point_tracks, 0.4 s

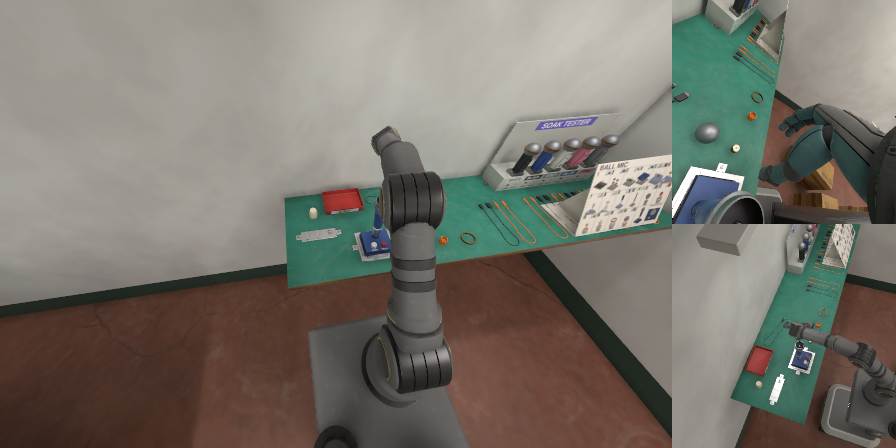R 240 -92 737, 0 63 77, 98 17 -14, 57, tips 12 4 104, 20 74 105, 6 74 105. Base. Camera 1558, 0 -63 -78
0: (418.3, 164.6, 0.644)
1: (395.9, 193.3, 0.743)
2: (419.8, 196.8, 0.732)
3: (0.012, 0.004, 0.104)
4: (0.020, 0.074, 0.105)
5: (0.006, 0.074, 0.105)
base: (0.000, 0.000, 0.000)

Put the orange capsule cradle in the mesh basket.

0: (440.3, 187.3, 0.709)
1: (417.7, 213.6, 0.799)
2: (438.5, 211.6, 0.805)
